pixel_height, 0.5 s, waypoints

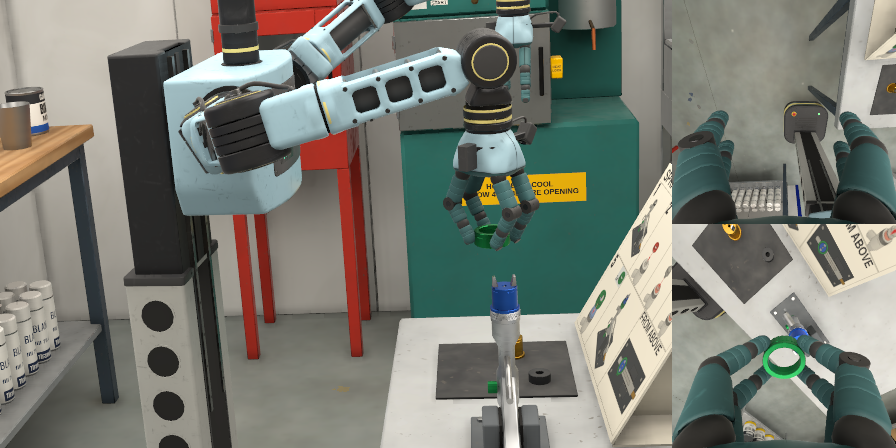R 166 414 1353, 0 100 1, 72 1 -70, 27, tips 19 -22 130, 19 21 131, -19 21 131, -19 -20 130. L 299 349 2010, 0 100 0, -17 0 -98, 112, tips 19 66 131, 19 -66 131, -19 -66 131, -19 66 131. Base. Camera 693, -2 28 96, 100 7 0

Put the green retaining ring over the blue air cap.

R497261255498463500485t499508498i500485495m500485495r500513496 L515088344500500500500 B500500500
